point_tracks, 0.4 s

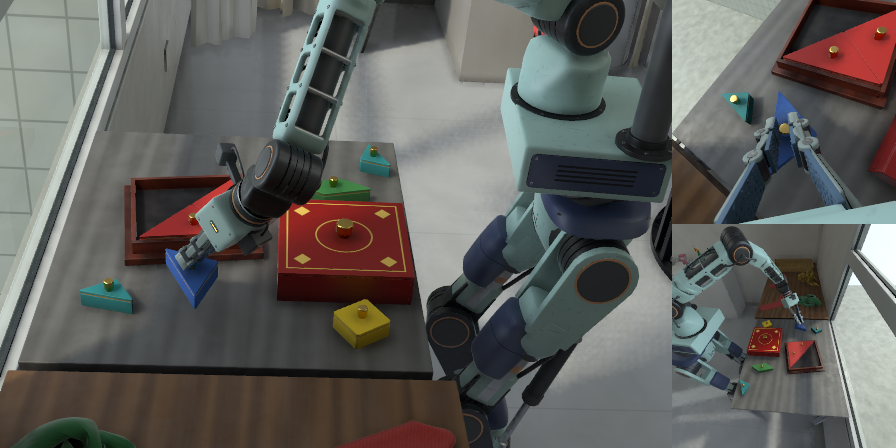R -204 43 1415, -52 38 77, 67 -37 64, 14. Camera 943, 7 -83 -56
0: (229.6, 221.3, 1.323)
1: (184.2, 257.6, 1.404)
2: (202.1, 248.4, 1.425)

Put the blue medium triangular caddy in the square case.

0: (230.9, 180.3, 1.357)
1: (181.6, 223.8, 1.425)
2: (189.1, 217.1, 1.441)
